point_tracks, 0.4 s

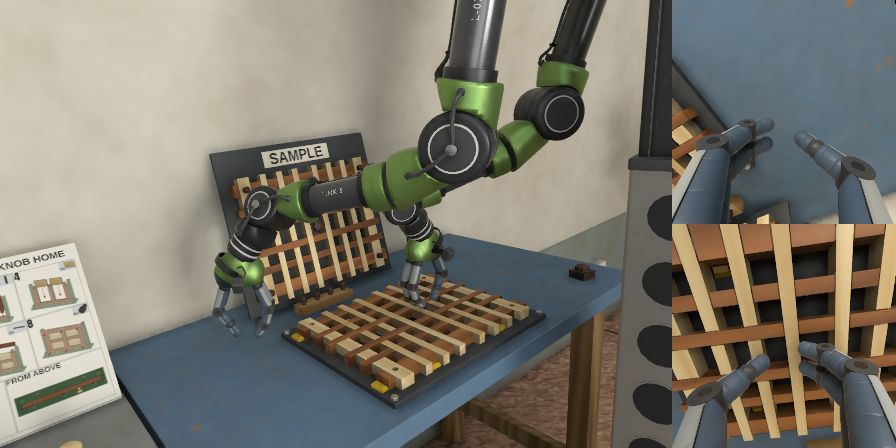R 195 158 1056, 8 97 24, -81 20 -56, 30, tips 0 -24 145, 12 23 146, -12 23 147. L -167 195 918, 8 96 26, -100 9 -3, 21, tips 0 20 145, 12 -19 147, -12 -19 146. Base. Camera 494, -8 -96 -25
0: (423.0, 242.8, 1.028)
1: (432.9, 292.7, 1.070)
2: (416.5, 299.2, 1.042)
3: (0.000, -0.024, 0.145)
4: (0.012, 0.023, 0.146)
5: (-0.012, 0.023, 0.147)
10: (238.2, 266.7, 0.888)
11: (235.5, 327.6, 0.918)
12: (257.5, 325.5, 0.919)
13: (0.000, 0.020, 0.145)
14: (0.012, -0.019, 0.147)
15: (-0.012, -0.019, 0.146)
base: (0.000, 0.000, 0.000)

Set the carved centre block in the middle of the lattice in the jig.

0: (460.4, 223.4, 1.083)
1: (470.5, 272.0, 1.122)
2: (451.2, 276.8, 1.101)
3: (0.000, -0.027, 0.145)
4: (0.012, 0.026, 0.146)
5: (-0.012, 0.026, 0.147)
10: (238.5, 266.5, 0.888)
11: (235.8, 327.4, 0.918)
12: (257.7, 325.3, 0.919)
14: (0.012, -0.018, 0.147)
15: (-0.012, -0.018, 0.146)
